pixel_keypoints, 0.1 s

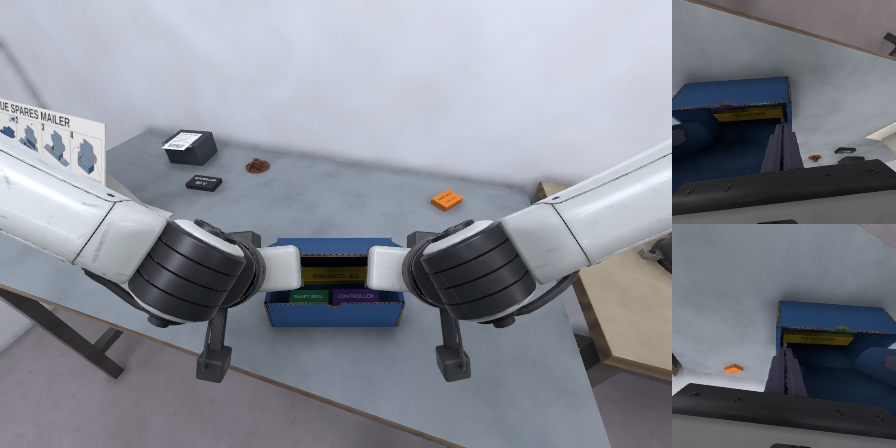R 98 81 466, -2 18 98, -100 -8 -1, 2. L -103 81 464, 2 18 98, -100 9 0, 2. Base. Head 0 42. Camera 1291, 0 -74 -67

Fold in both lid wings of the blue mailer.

R580573501562574501552573501 L415574506432574505442572505 B500500500
